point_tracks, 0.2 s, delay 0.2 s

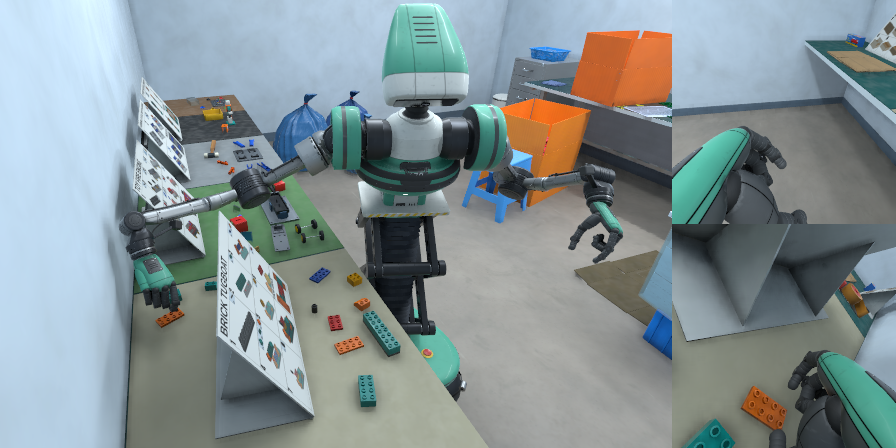R -431 207 1040, -8 89 45, 71 37 -60, 30, tips 16 16 107, 16 78 108, 7 43 74, -10 40 66, -21 39 59. L 639 72 1049, -55 82 16, -46 -46 76, 33, tips 15 -14 124, 15 -79 125, 7 -44 74, -10 -41 66, -21 -39 59. Base. Camera 754, 0 -86 -51
0: (159.8, 264.8, 0.986)
1: (160.6, 300.0, 1.055)
2: (169.6, 309.6, 1.025)
3: (0.016, 0.016, 0.107)
4: (0.016, 0.078, 0.108)
5: (0.007, 0.043, 0.074)
6: (-0.010, 0.040, 0.066)
7: (-0.021, 0.039, 0.059)
10: (615.2, 212.3, 1.030)
11: (575.1, 245.9, 1.069)
12: (594.2, 256.3, 1.029)
13: (0.015, -0.014, 0.124)
14: (0.015, -0.079, 0.125)
15: (0.007, -0.044, 0.074)
16: (-0.010, -0.041, 0.066)
17: (-0.021, -0.039, 0.059)
base: (0.000, 0.000, 0.000)

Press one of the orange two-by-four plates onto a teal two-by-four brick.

0: (162.6, 271.8, 0.993)
1: (163.1, 306.3, 1.062)
2: (172.4, 315.9, 1.032)
4: (0.015, 0.078, 0.107)
7: (-0.021, 0.039, 0.060)
10: (615.3, 212.3, 1.030)
11: (575.1, 245.9, 1.069)
12: (594.2, 256.4, 1.029)
17: (-0.022, -0.039, 0.060)
base: (0.000, 0.000, 0.001)
